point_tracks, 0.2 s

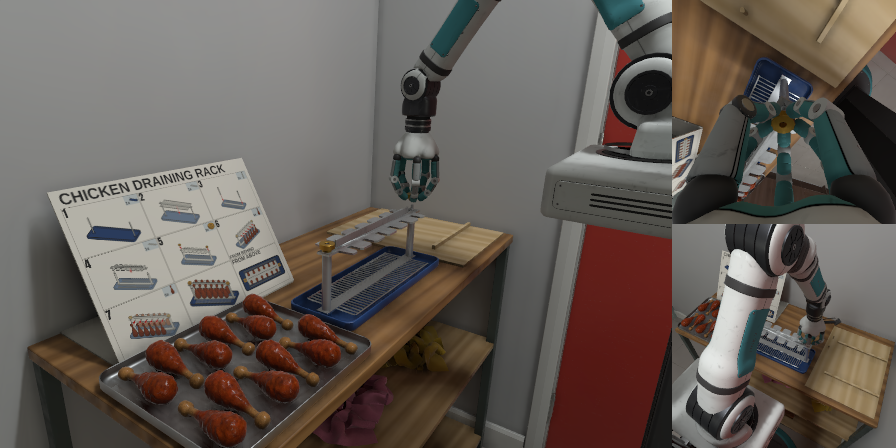R 186 -72 1148, -2 95 31, 51 27 -82, 23, tips 0 -20 146, 17 -6 146, 11 16 146, -11 16 147, -19 -7 146. Base. Camera 1234, 2 -95 -30
0: (415.6, 143.1, 1.111)
1: (406.5, 191.1, 1.166)
2: (418.0, 195.1, 1.130)
3: (0.000, -0.020, 0.146)
4: (0.017, -0.006, 0.146)
5: (0.011, 0.016, 0.146)
6: (-0.011, 0.016, 0.147)
7: (-0.019, -0.007, 0.146)
base: (0.000, 0.000, 0.000)

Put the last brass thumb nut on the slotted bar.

0: (415.7, 143.5, 1.111)
1: (408.6, 192.3, 1.159)
2: (416.1, 194.8, 1.136)
3: (0.000, -0.008, 0.140)
4: (0.001, 0.001, 0.136)
5: (0.000, 0.001, 0.136)
6: (-0.001, 0.000, 0.136)
7: (-0.002, -0.001, 0.137)
